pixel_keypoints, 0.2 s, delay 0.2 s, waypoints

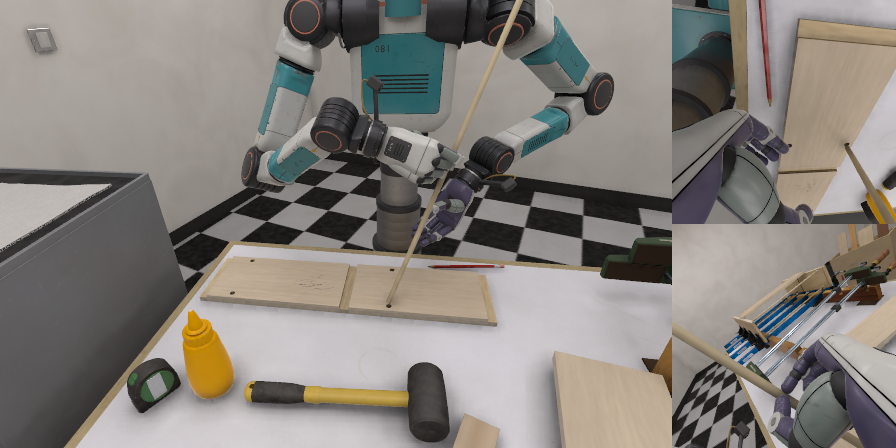R 211 -122 679, 84 6 54, 45 48 -75, 0, tips 17 38 104, 19 56 104, 7 33 72, -8 30 66, -17 31 59. L 197 9 832, -84 38 -39, -3 -75 -67, 61, tips 15 -10 122, 21 -86 123, 4 -86 123, -13 -86 120, -27 -87 105. Camera 555, -5 -86 -50

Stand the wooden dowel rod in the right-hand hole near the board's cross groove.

R566386504612400504619406504t500504497i500496498m500500500r500500499l501499502 L627475500590482497585527503t500500500i499500500m500500500r500501499l500500500
